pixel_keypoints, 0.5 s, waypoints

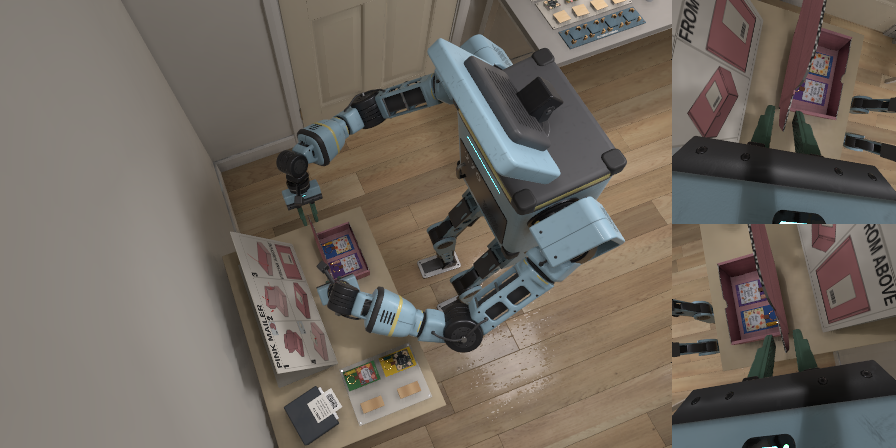R -81 -14 1578, 22 77 60, -94 34 -10, 26. L -5 174 1495, -11 -8 99, 93 -35 8, 26. Base. Camera 1576, -5 -38 -92

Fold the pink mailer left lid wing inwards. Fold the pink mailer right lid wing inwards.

R463446500476490499471494501 L502598500500583499494588501 B500500500
